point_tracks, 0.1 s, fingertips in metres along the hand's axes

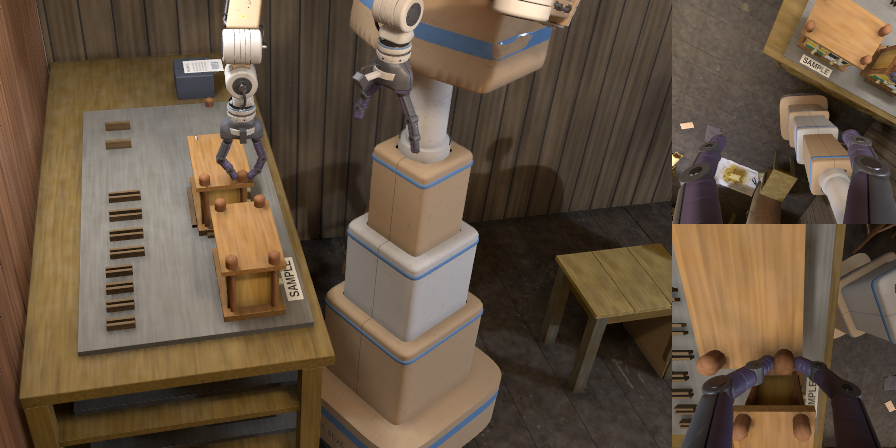R -209 -113 1832, -6 79 61, 98 -6 17, 20, tips 0 -18 146, 0 18 147. L 94 -177 1527, -4 79 61, -67 -48 57, 126, tips 0 75 146, 0 -74 147. Base. Camera 1205, 4 -79 -61
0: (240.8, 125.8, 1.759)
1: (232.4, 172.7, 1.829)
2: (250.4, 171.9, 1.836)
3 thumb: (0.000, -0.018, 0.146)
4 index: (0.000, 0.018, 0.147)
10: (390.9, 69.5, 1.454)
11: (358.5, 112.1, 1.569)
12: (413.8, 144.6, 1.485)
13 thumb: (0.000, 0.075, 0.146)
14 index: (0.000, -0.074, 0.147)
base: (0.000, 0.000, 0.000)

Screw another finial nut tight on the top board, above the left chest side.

0: (240.6, 126.0, 1.760)
1: (236.2, 171.4, 1.835)
2: (246.8, 173.6, 1.831)
3 thumb: (0.000, -0.014, 0.145)
4 index: (0.000, 0.012, 0.145)
10: (391.0, 69.5, 1.454)
11: (358.7, 112.2, 1.569)
12: (414.0, 144.5, 1.485)
